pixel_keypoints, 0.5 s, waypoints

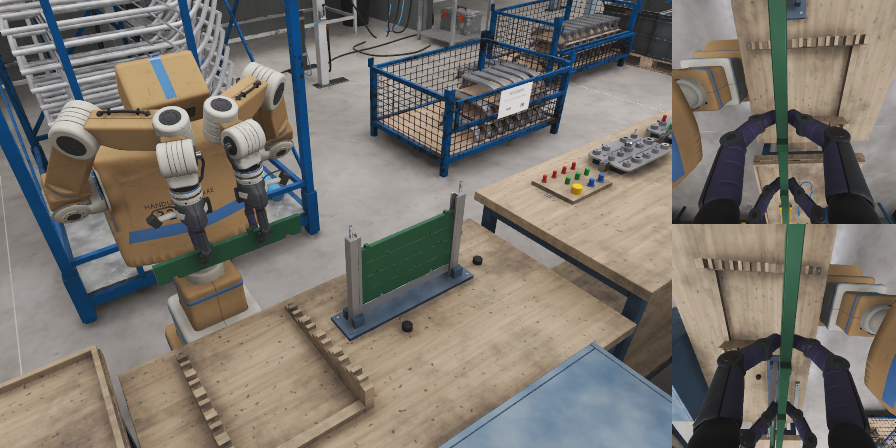R -285 70 1063, 5 82 57, -53 -46 71, 6, tips 0 -10 145, 0 13 146. L -172 25 1116, 5 82 57, 53 46 -71, 6, tips 0 10 146, 0 -12 146. Base. Camera 1779, -5 -82 -57

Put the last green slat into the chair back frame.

R354477500368550502365543498t500515493i500477489 L416447499425518502421512497t500483492i500525487 B502549500
